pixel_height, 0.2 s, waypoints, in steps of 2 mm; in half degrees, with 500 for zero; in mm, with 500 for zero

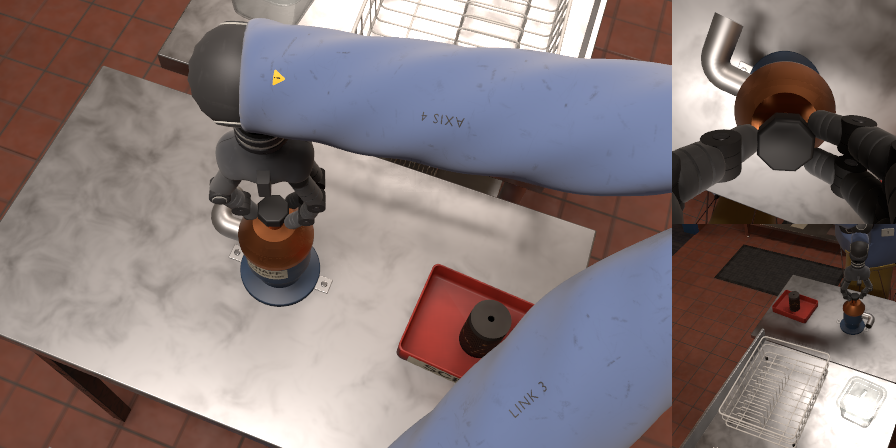R -65 851 443, 0 100 0, 100 0 2, 32, tips 0 -29 176, 15 26 178, -15 26 178. Camera 1918, 2 90 44, 100 -2 0

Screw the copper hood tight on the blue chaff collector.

R271207534500545500486t500528489i500478492m500480493
